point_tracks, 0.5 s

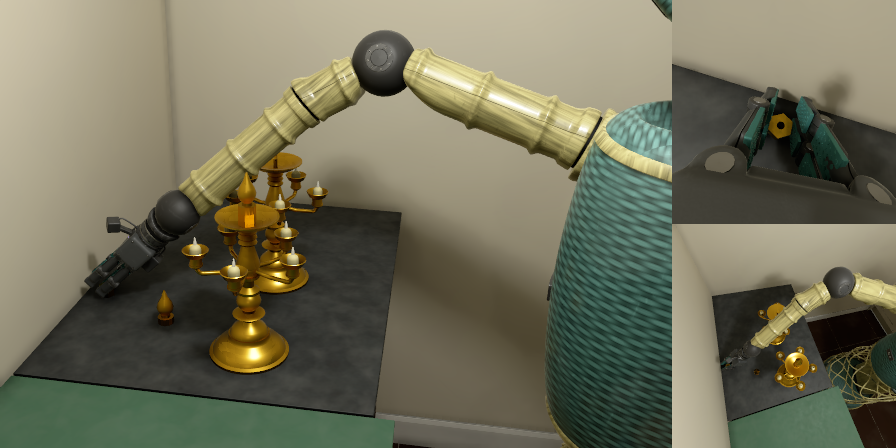R -473 113 1485, -73 58 35, 11 -41 91, 26. Camera 772, 3 -91 -42
0: (140.1, 244.5, 1.444)
1: (97.6, 283.9, 1.465)
2: (106.6, 273.1, 1.506)

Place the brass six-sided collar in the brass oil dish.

0: (144.9, 234.3, 1.435)
1: (103.2, 272.8, 1.460)
2: (110.0, 264.8, 1.492)
